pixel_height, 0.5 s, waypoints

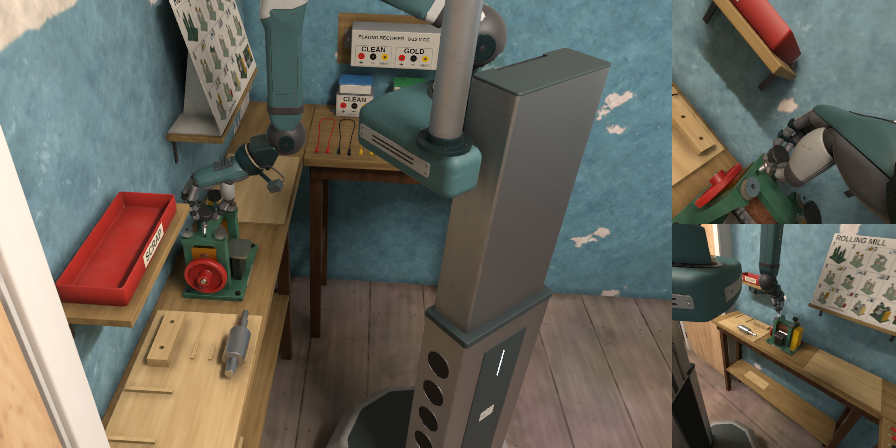R -251 671 973, -30 95 2, -94 -30 -15, 23, tips 15 25 124, 25 62 125, 5 64 124. Base. Camera 890, 1 58 81, 100 -2 0

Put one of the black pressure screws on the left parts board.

R207251176498483512486t500519495i497491497m501492497 B500500500
